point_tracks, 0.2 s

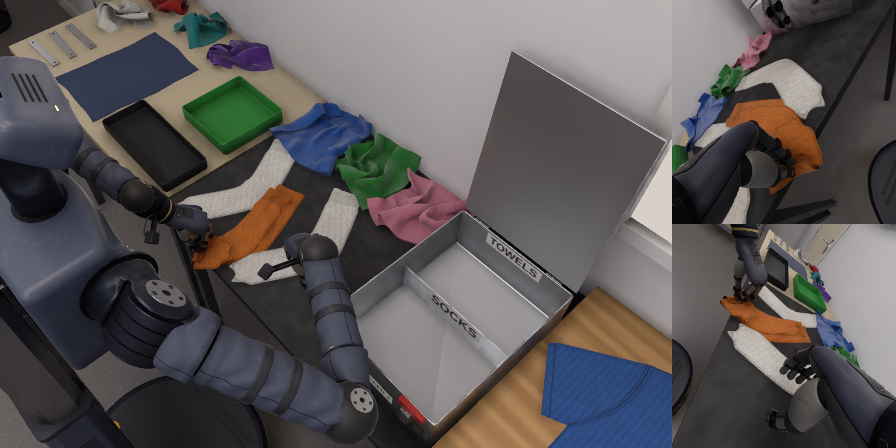R -80 104 1385, 2 61 79, -37 -73 57, 53, tips 15 13 124, 21 81 125, 4 81 125, -12 81 122, -27 82 109. L -334 55 1527, -5 63 78, -97 17 -20, 0, tips 16 -40 126, 23 -53 126, 5 -50 126, -12 -47 122, -28 -49 109. Base. Camera 2062, -1 -61 -79
0: (294.7, 237.9, 1.290)
1: (304.0, 283.3, 1.364)
2: (292.9, 257.6, 1.406)
3: (0.015, 0.013, 0.124)
4: (0.021, 0.081, 0.125)
5: (0.004, 0.081, 0.125)
6: (-0.012, 0.081, 0.122)
7: (-0.027, 0.082, 0.109)
10: (190.2, 214.3, 1.434)
11: (192.5, 246.6, 1.525)
12: (200.8, 245.1, 1.529)
13: (0.016, -0.040, 0.126)
14: (0.023, -0.053, 0.126)
15: (0.005, -0.050, 0.126)
16: (-0.012, -0.047, 0.122)
17: (-0.028, -0.049, 0.109)
base: (0.000, 0.000, 0.000)

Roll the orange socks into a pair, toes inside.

0: (294.7, 237.9, 1.290)
1: (304.0, 283.2, 1.364)
2: (292.9, 257.6, 1.406)
5: (0.004, 0.080, 0.125)
6: (-0.012, 0.081, 0.121)
10: (187.9, 215.5, 1.434)
11: (190.1, 247.7, 1.525)
12: (198.5, 246.2, 1.529)
13: (0.019, -0.077, 0.108)
14: (0.019, -0.033, 0.117)
15: (0.005, -0.041, 0.121)
16: (-0.012, -0.046, 0.122)
